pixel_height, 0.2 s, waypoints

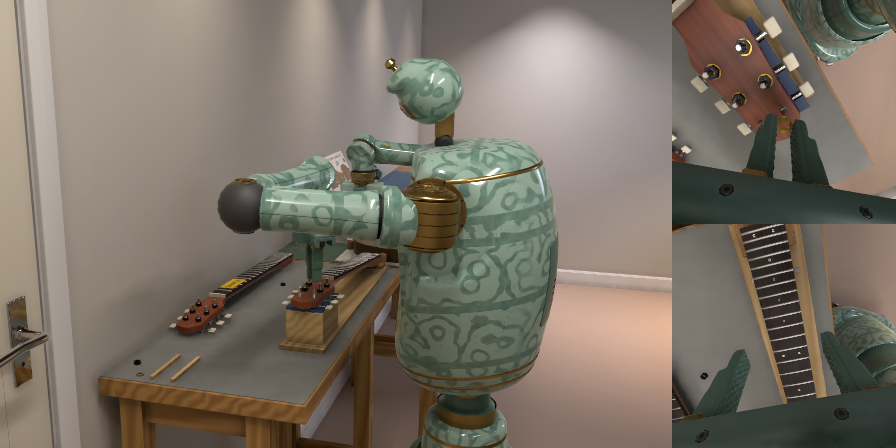R 76 444 1963, 0 100 0, 96 0 -27, 70. L -43 444 1483, 0 100 0, 45 0 -89, 15. Base. Camera 606, 0 22 98, 100 -1 0

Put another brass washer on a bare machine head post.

R361224162 L313279150500500500485 B500500500
